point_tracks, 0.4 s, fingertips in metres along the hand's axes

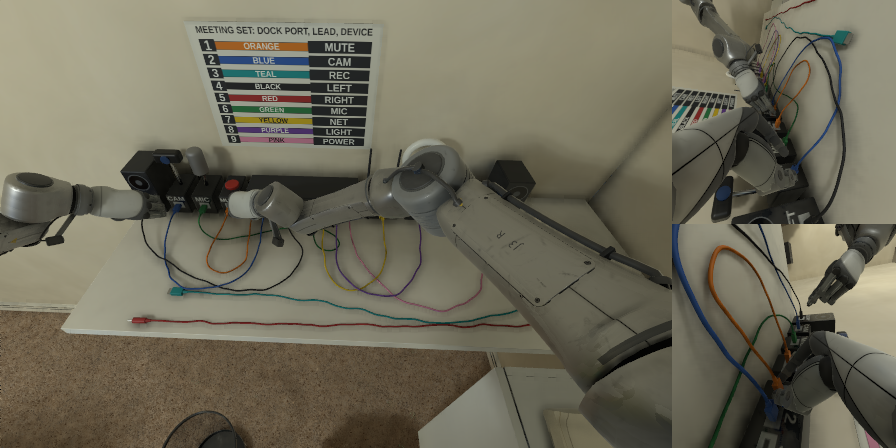R -234 -38 837, -2 -3 100, -100 -5 -2, 4, tips 16 37 134, 19 66 137, 7 49 68, -11 47 60. L -472 -27 772, -1 6 100, -100 1 -1, 12, tips 15 -30 134, 17 -70 136, 7 -47 80, -11 -43 71. Base. Head 0 47. Camera 631, 0 -68 -73
0: (238.6, 208.6, 0.717)
1: (256.0, 209.5, 0.837)
2: (247.4, 209.1, 0.837)
3 thumb: (0.016, 0.037, 0.134)
4 index: (0.019, 0.066, 0.137)
5 middle: (0.007, 0.049, 0.068)
6 ring: (-0.011, 0.047, 0.060)
10: (119.8, 207.8, 0.653)
11: (146.4, 212.8, 0.772)
12: (158.8, 212.7, 0.773)
13 thumb: (0.015, -0.030, 0.134)
14 index: (0.017, -0.070, 0.136)
15 middle: (0.007, -0.047, 0.080)
16 ring: (-0.011, -0.043, 0.071)
base: (0.000, 0.000, 0.000)
head: (-0.001, 0.819)

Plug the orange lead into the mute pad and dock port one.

0: (235.7, 207.2, 0.697)
1: (254.8, 208.4, 0.817)
2: (244.2, 207.8, 0.817)
3 thumb: (0.016, 0.033, 0.134)
4 index: (0.018, 0.069, 0.136)
10: (125.6, 213.1, 0.634)
11: (146.3, 218.0, 0.751)
12: (159.8, 216.4, 0.755)
13 thumb: (0.015, -0.031, 0.134)
14 index: (0.016, -0.070, 0.136)
15 middle: (0.006, -0.047, 0.079)
16 ring: (-0.011, -0.044, 0.070)
head: (-0.002, 0.819)
